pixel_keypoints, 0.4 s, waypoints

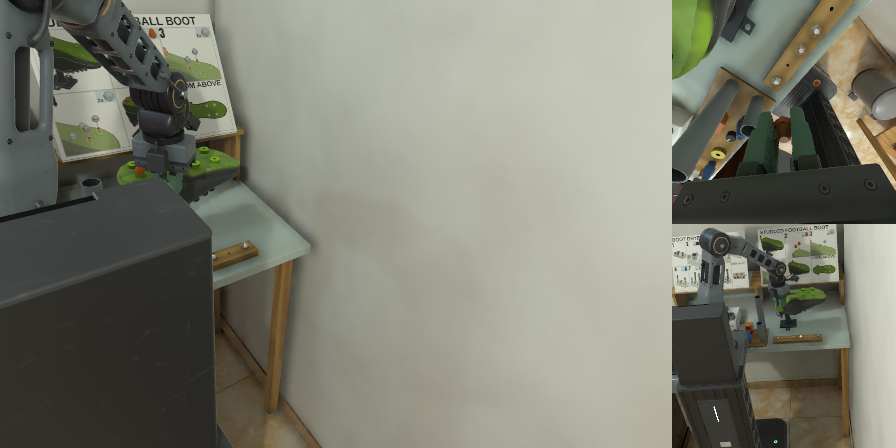R -318 -70 848, -13 81 57, 99 13 4, 16. Base. Camera 689, 14 -81 -57

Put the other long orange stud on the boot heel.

R320320509319413497334407517 B500500500
